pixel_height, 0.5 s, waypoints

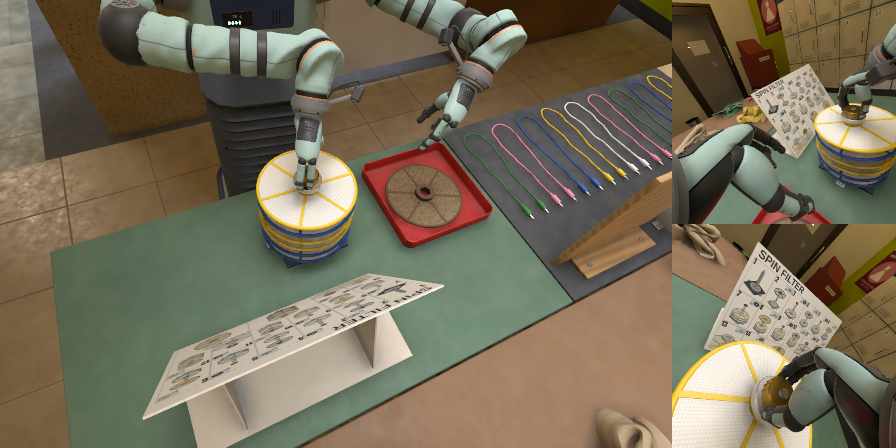R -2 565 466, 1 100 -1, -17 -1 -99, 34, tips 13 17 104, 18 63 105, 3 64 105. L 213 516 546, -50 87 4, 7 0 100, 42, tips 13 -2 104, 13 -77 106, 6 -36 62. Base. Camera 772, 7 84 53, 100 -9 0

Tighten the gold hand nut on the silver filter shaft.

R308173207501500501516t500490500i500511500m500510500 L422131256500500500501m500499499 B500501500
